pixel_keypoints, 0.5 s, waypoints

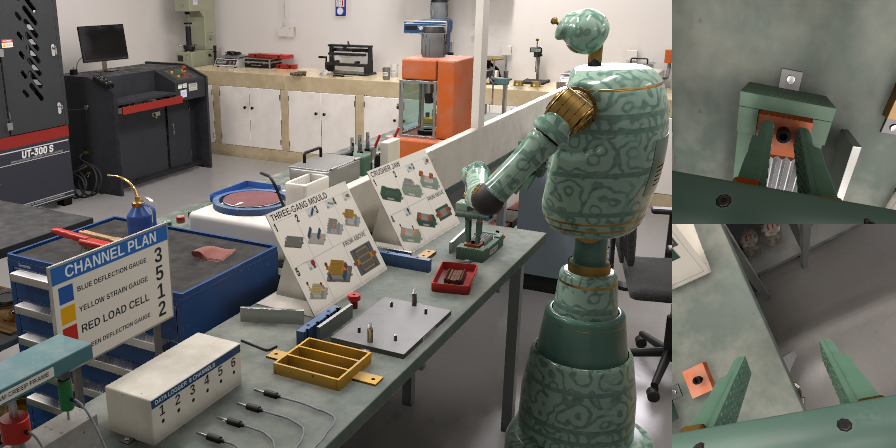R 657 -128 2865, -32 78 54, 67 -22 71, 66. L 436 48 2568, 1 96 29, -85 -15 51, 21. Base. Camera 1669, -1 -96 -29

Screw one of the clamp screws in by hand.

R698404500 L637467500630522492640519508 B500500500
